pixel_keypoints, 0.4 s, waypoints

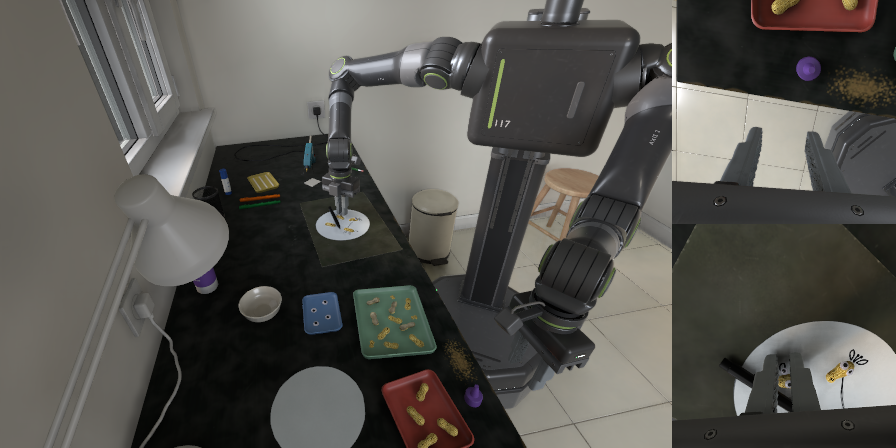R 20 -45 1142, 5 82 57, 85 26 -46, 10. L 308 234 563, -1 84 54, -25 -53 81, 39. Camera 632, -5 -82 -57

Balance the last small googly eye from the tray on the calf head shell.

R504431502 L713637500
